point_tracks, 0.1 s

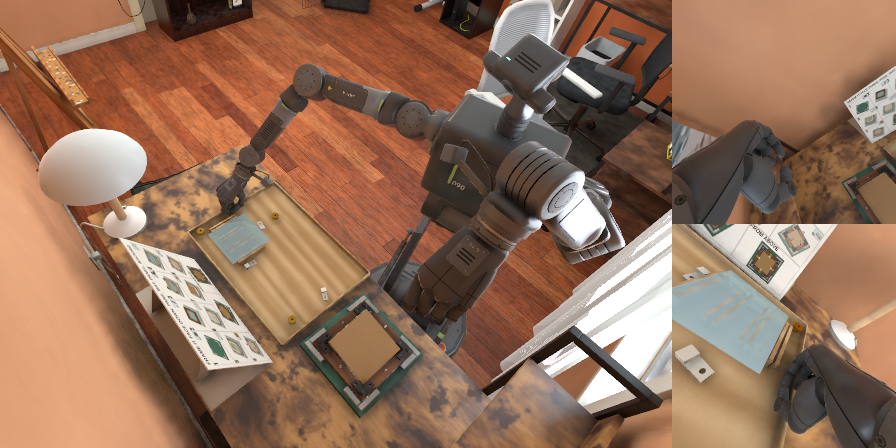R -355 -45 1415, -9 59 80, -75 49 -44, 0, tips 19 40 106, 19 50 107, 6 44 66, -10 42 58, -22 40 54. L 130 107 587, -8 59 80, 75 -50 44, 6, tips 17 -32 106, 18 -62 108, 6 -43 74, -10 -41 66, -22 -39 59. Base. Camera 1145, 8 -59 -81
0: (228.6, 187.2, 1.318)
1: (235.4, 208.7, 1.419)
2: (230.4, 211.4, 1.410)
3: (0.019, 0.040, 0.106)
4: (0.019, 0.050, 0.107)
5: (0.006, 0.044, 0.066)
6: (-0.010, 0.042, 0.058)
7: (-0.022, 0.040, 0.054)
10: (450.9, 253.0, 0.490)
11: (430.7, 291.9, 0.592)
12: (419.1, 302.2, 0.581)
13: (0.017, -0.032, 0.106)
14: (0.018, -0.062, 0.108)
15: (0.006, -0.043, 0.074)
16: (-0.010, -0.041, 0.066)
17: (-0.022, -0.039, 0.059)
base: (0.000, 0.000, 0.000)

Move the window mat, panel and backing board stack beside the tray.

0: (226.0, 185.2, 1.323)
1: (233.0, 206.5, 1.424)
2: (228.0, 209.3, 1.415)
3: (0.018, 0.047, 0.102)
4: (0.020, 0.044, 0.103)
5: (0.006, 0.044, 0.064)
6: (-0.010, 0.042, 0.057)
7: (-0.022, 0.041, 0.052)
10: (450.7, 252.1, 0.490)
11: (430.5, 291.2, 0.592)
12: (418.9, 301.4, 0.581)
13: (0.017, -0.032, 0.107)
14: (0.017, -0.062, 0.108)
17: (-0.021, -0.039, 0.059)
